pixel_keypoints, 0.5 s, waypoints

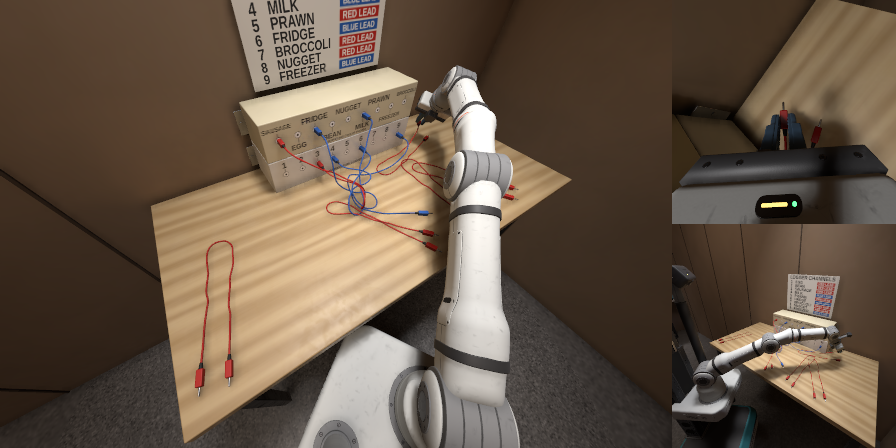R 324 -396 853, -9 0 100, 92 37 9, 11. Base. Head 26 52. Camera 491, 0 -62 -78

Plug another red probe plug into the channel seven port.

R640303236606350267612351270 B500500500 E500500
